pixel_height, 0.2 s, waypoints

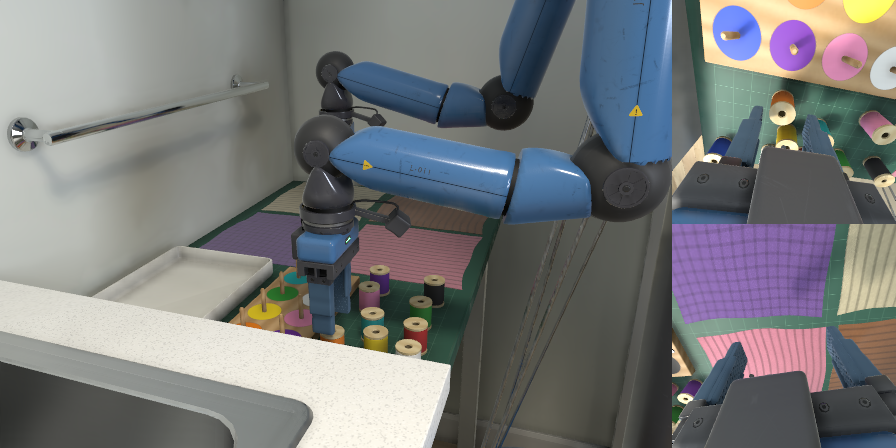R -4 324 1115, 0 100 0, 27 0 96, 94. L -16 369 660, 0 100 0, 35 0 93, 48. Base. Camera 437, -1 35 94, 100 3 0

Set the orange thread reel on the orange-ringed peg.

R337183112 L331314064 B500500500
